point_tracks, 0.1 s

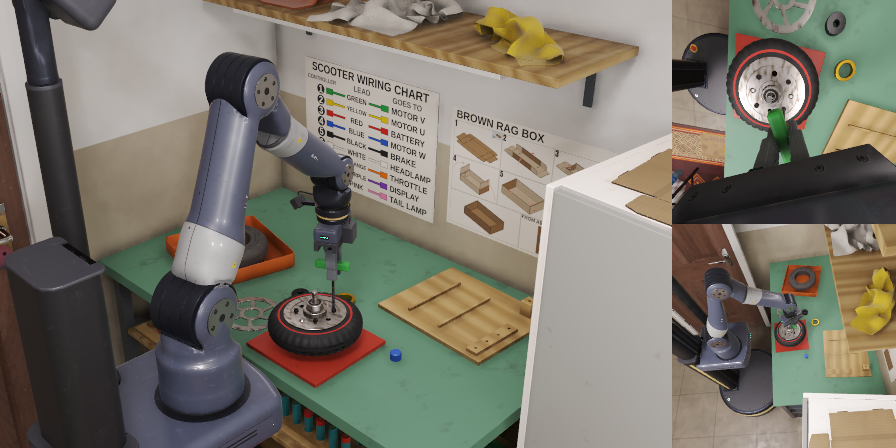R -4 96 1742, 1 89 45, 29 -44 85, 15. Base. Camera 1060, -1 -89 -45
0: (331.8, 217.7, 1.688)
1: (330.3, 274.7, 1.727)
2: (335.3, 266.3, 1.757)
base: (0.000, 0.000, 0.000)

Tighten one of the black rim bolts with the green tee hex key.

0: (331.5, 218.8, 1.686)
1: (329.0, 273.1, 1.736)
2: (336.1, 269.5, 1.748)
